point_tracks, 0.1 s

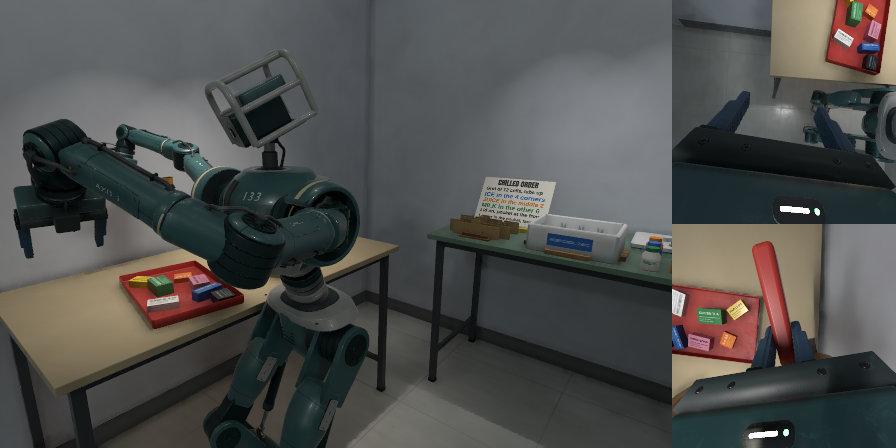R -808 -127 1477, -19 98 2, -86 -18 48, 22. L -462 34 682, -38 68 63, 76 -16 63, 90. Base. Camera 552, 0 -97 -24
0: (122.3, 156.7, 1.475)
1: (119.8, 189.4, 1.466)
2: (113.1, 187.9, 1.487)
10: (60.4, 191.5, 0.607)
11: (100.8, 236.9, 0.717)
12: (24.1, 249.0, 0.648)
base: (0.000, 0.000, 0.000)

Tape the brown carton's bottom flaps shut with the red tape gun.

0: (122.5, 156.3, 1.474)
1: (118.4, 188.6, 1.472)
2: (115.1, 187.9, 1.482)
10: (61.2, 191.1, 0.607)
11: (101.4, 236.6, 0.717)
12: (24.8, 248.6, 0.648)
base: (-0.010, 0.000, -0.040)
